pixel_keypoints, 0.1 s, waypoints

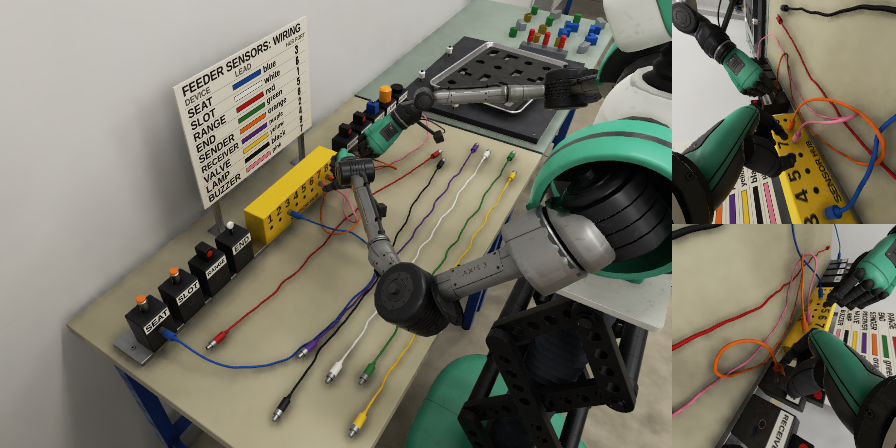R 78 -191 1336, -49 22 85, -55 67 -49, 2, tips 15 35 124, 16 58 126, 7 45 63, -10 43 56, -22 42 51. L -11 -98 1185, -60 26 76, -55 56 -63, 12, tips 15 -27 124, 16 -66 125, 6 -43 74, -10 -40 66, -22 -39 59. Base. Camera 840, -1 -73 -69

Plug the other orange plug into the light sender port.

R554373499530394498527398501t501510497i502489497m500499500r500500501l501499501 L526413501490445499499433502t500500500i500500500m500500500r500500499l500500500 B500500500
